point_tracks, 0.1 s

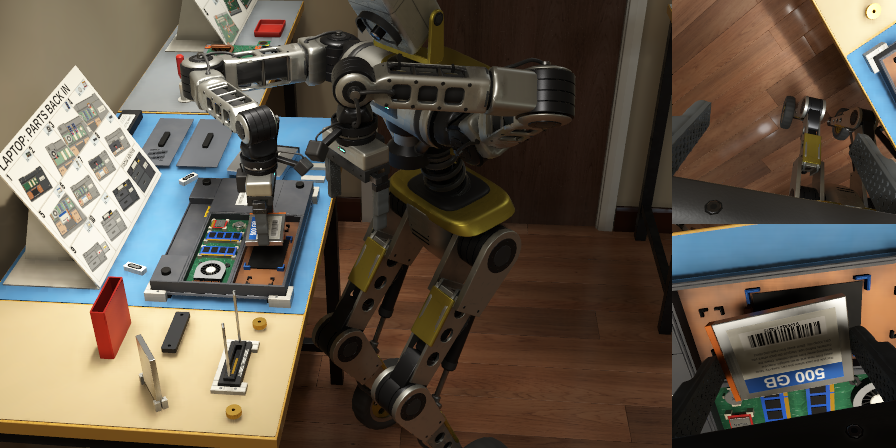R -134 -2 1781, 4 83 55, -1 55 -83, 99. L 32 -30 1467, 3 83 55, -57 -43 70, 110. Base. Camera 1054, -3 -83 -55
0: (259.5, 167.2, 1.715)
1: (266.9, 205.0, 1.831)
2: (262.3, 239.6, 1.732)
10: (353.8, 135.9, 1.401)
11: (332.0, 186.9, 1.513)
12: (380.8, 221.8, 1.422)
base: (0.000, 0.000, 0.000)

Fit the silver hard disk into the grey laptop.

0: (261.1, 177.2, 1.700)
1: (271.0, 216.1, 1.812)
2: (261.3, 248.6, 1.721)
10: (353.9, 135.9, 1.401)
11: (332.0, 186.8, 1.513)
12: (380.8, 221.8, 1.422)
